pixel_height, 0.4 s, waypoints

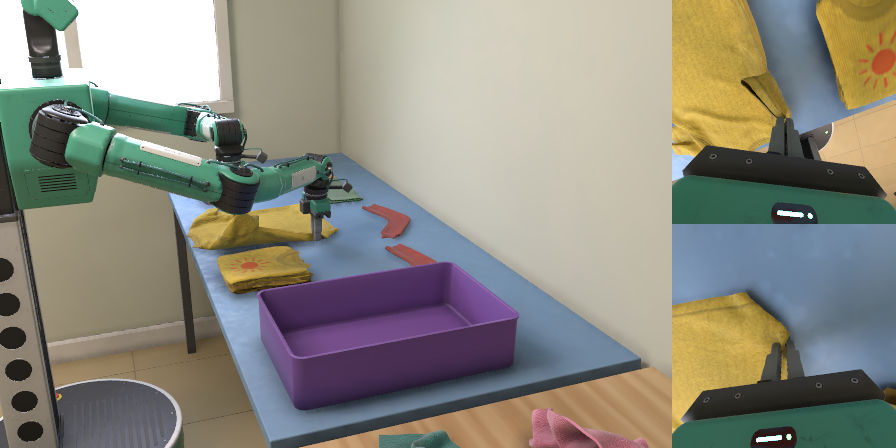R -69 726 1905, -2 100 5, 37 6 -93, 9. L -295 613 1831, -1 100 0, -27 0 -96, 1. Base. Camera 740, -1 34 94, 100 2 0

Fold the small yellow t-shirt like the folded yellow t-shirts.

R315235010500500500494 L232207127500500500499 B500500500
